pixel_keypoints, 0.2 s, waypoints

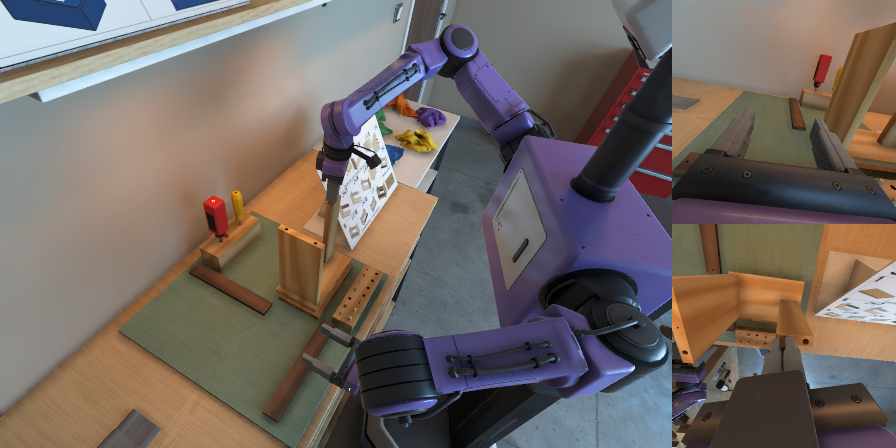R -8 -73 891, -10 71 70, 19 -67 71, 6. L -42 269 787, -87 -40 29, 48 -58 65, 72. Base. Camera 874, 9 -71 -70

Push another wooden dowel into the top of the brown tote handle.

R499399505495461507496455501 L527719500490654500468703501 B500500500
